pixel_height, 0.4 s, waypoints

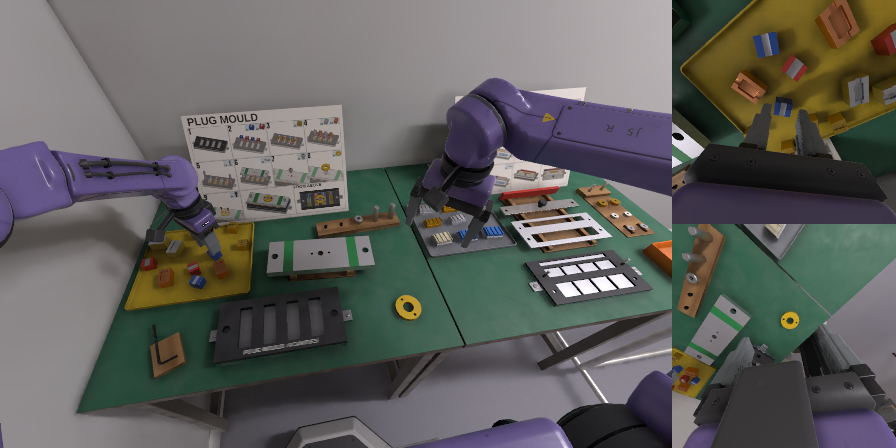R 189 375 328, 0 100 0, 86 0 -51, 94. L -321 539 415, 0 100 0, -84 0 55, 36. Base. Camera 596, 0 74 67, 100 0 0

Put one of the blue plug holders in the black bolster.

R437226221 L212250030500502500500 B500500500
